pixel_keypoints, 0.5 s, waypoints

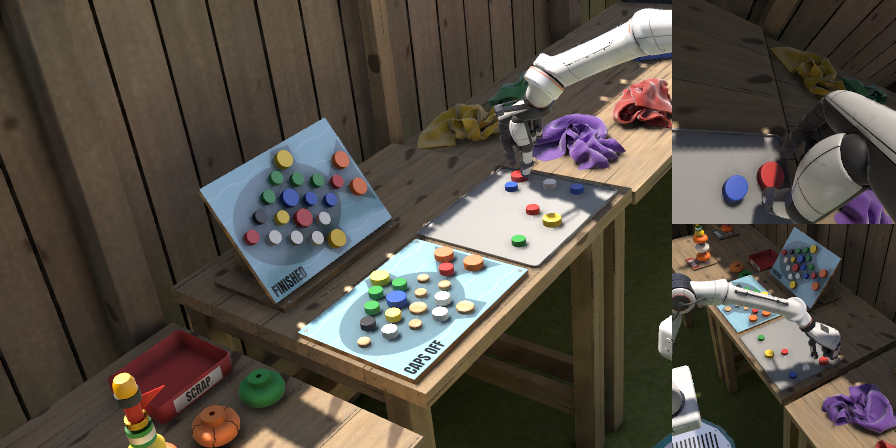R 442 -145 2016, 16 86 48, -25 -43 87, 29, tips 21 32 177, 22 101 178, 9 62 105, -14 58 94, -30 55 84. Base. Camera 1764, -16 -87 -47

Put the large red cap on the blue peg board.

R677353505684426507677416504t500500500i500500500m500500500r500500499l500500500 B500500500
